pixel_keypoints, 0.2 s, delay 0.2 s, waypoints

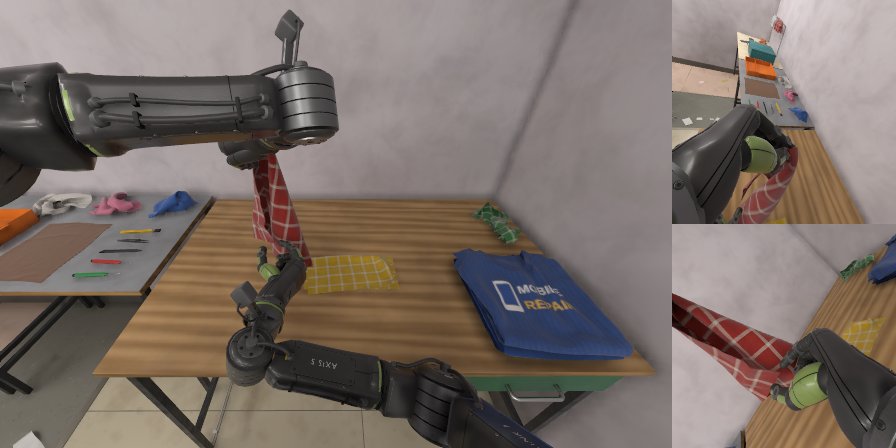R -133 51 549, -50 -52 70, 87 -30 40, 14, tips 15 27 124, 15 67 126, 6 43 74, -10 40 66, -21 39 60. L -143 -151 468, -3 -7 100, 100 -2 3, 0, tips 13 -47 123, 22 -49 125, 4 -47 125, -13 -47 122, -27 -49 109. Base. Head 0 36. Camera 1405, 0 -81 -59

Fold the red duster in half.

R454586512423534508442525512t500500500i500500500m500500500r500500499l500500500 L397342500427375501413375500t508466478i496524487m501511493r500500500l500499500 B500500500 E500501
